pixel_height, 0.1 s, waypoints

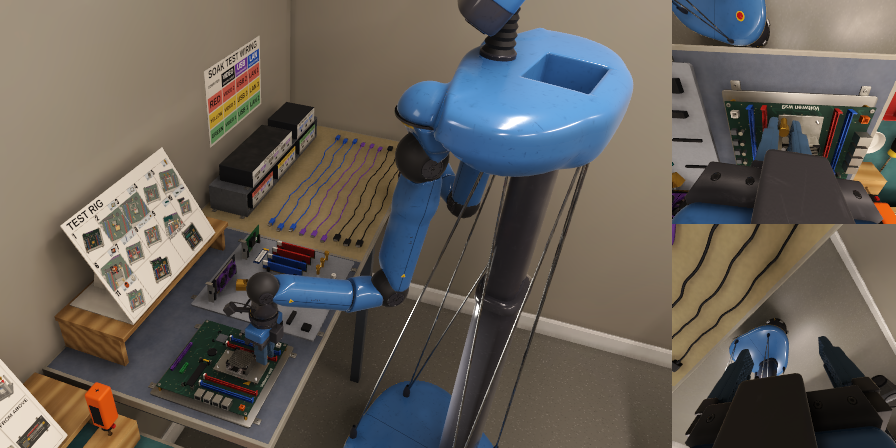R 324 1083 1772, 0 100 0, 77 0 64, 94. L -122 1113 995, 0 100 0, -46 0 -89, 18. Base. Camera 1178, 3 58 82, 100 -5 0

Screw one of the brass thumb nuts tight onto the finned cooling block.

R410187095 L264354065500501500482 B500500500
